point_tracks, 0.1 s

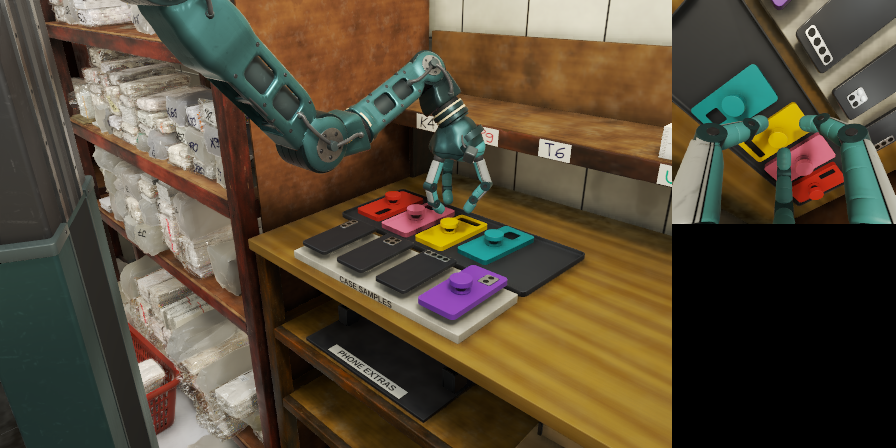R 217 -40 1077, 1 92 40, -89 -17 42, 43, tips 0 -30 152, 26 15 152, -26 15 152. Base. Camera 529, -6 -90 -42
0: (456.0, 139.1, 1.029)
1: (468.0, 204.5, 1.064)
2: (434.9, 199.1, 1.090)
3: (0.000, -0.030, 0.152)
4: (0.026, 0.015, 0.152)
5: (-0.026, 0.015, 0.152)
base: (0.000, 0.000, 0.000)

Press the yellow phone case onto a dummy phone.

0: (451.5, 134.1, 1.065)
1: (465.8, 196.3, 1.102)
2: (433.6, 192.5, 1.128)
3: (0.000, -0.029, 0.152)
4: (0.025, 0.015, 0.152)
